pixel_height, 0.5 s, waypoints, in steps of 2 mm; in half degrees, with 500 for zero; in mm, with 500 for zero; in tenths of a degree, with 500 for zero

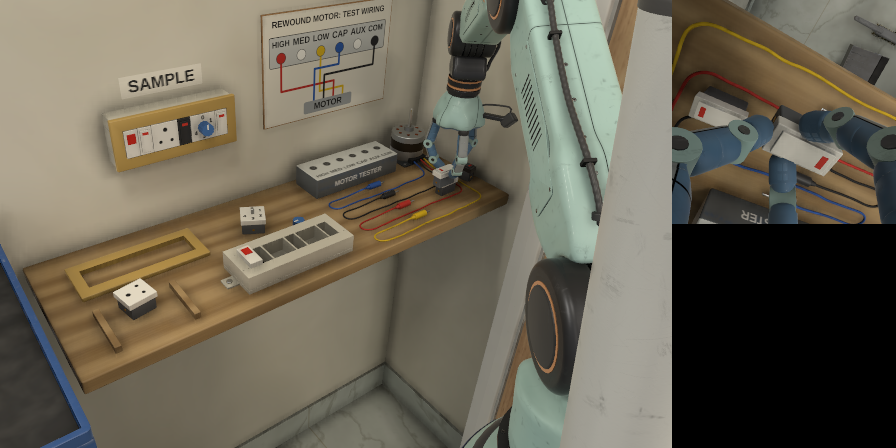R 244 529 1004, 0 100 0, -80 0 -59, 19, tips 0 -16 146, 17 9 146, -15 8 146. Base. Camera 1470, 3 56 83, 100 -5 0

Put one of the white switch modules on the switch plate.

R389181475498566500485t500510495i483492491m517493491 B500500500
